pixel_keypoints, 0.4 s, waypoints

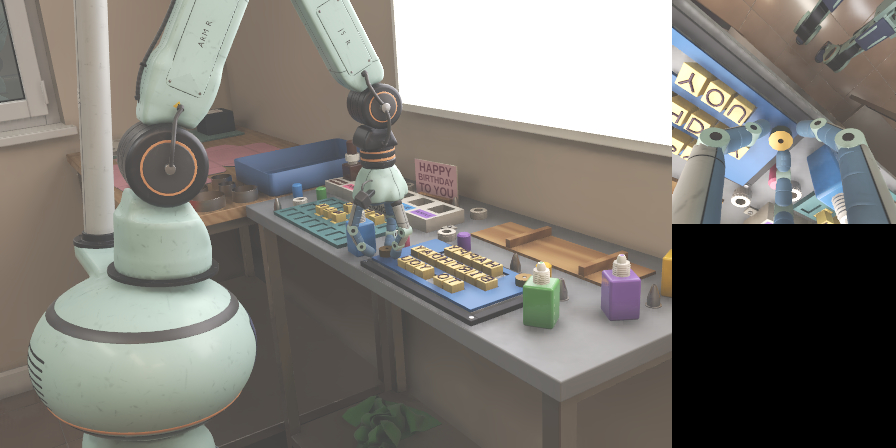R 84 41 1243, 9 94 32, -63 -19 75, 36, tips 0 -26 146, 21 13 146, -23 13 146. Base. Camera 471, -9 -95 -31

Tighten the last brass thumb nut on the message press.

R545437501562538506537532496t500501500i501500501m501500500 B500500500
